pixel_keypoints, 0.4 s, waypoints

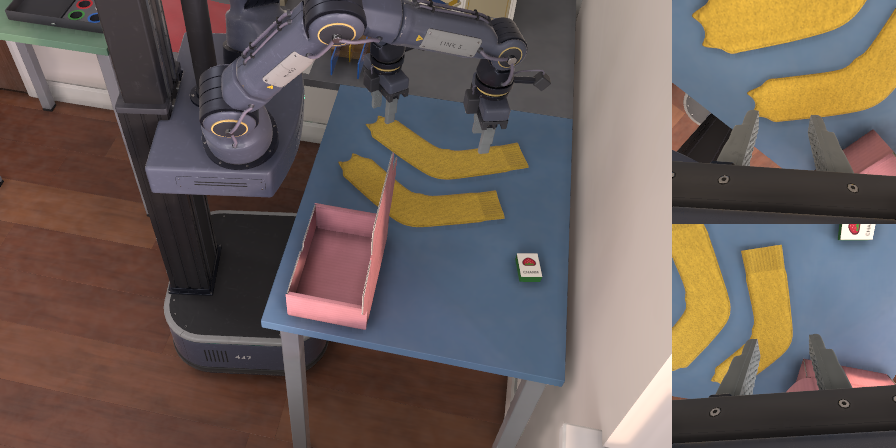R 284 -169 1417, -1 63 78, 8 78 -62, 46. L 103 -248 1578, -1 62 78, 47 69 -55, 46. Base. Camera 1257, 0 -63 -78

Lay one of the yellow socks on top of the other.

R665364604652408596658441599 L523307538531379537512355533 B500500500
